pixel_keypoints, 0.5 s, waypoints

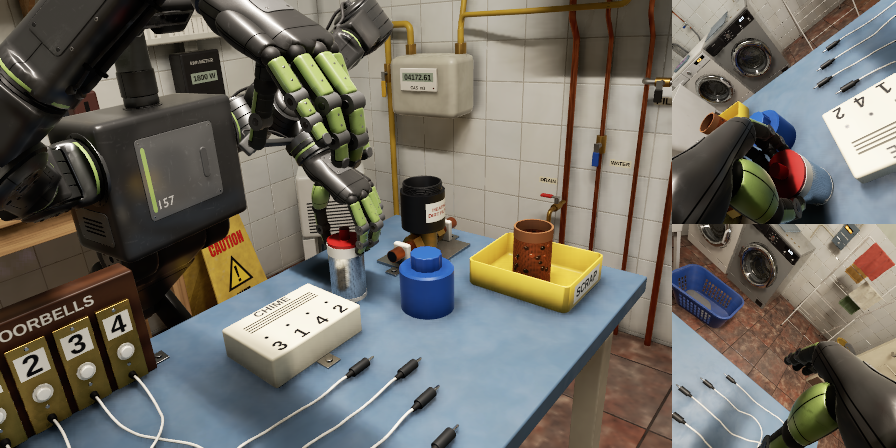R -28 -73 473, 9 92 38, 80 16 -58, 96, tips 15 -12 123, 21 106 124, 4 106 125, -13 107 122, -28 104 102. L 13 27 821, 9 92 38, -79 -17 59, 50, tips 15 -14 124, 21 -80 125, 4 -79 125, -12 -74 121, -28 -76 109. Base. Camera 430, -9 -92 -38

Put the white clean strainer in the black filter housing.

R451160500422370500520384500 L503350479496463475525471485t501478496i500514498m501509499r500502500l500502500 B500500500
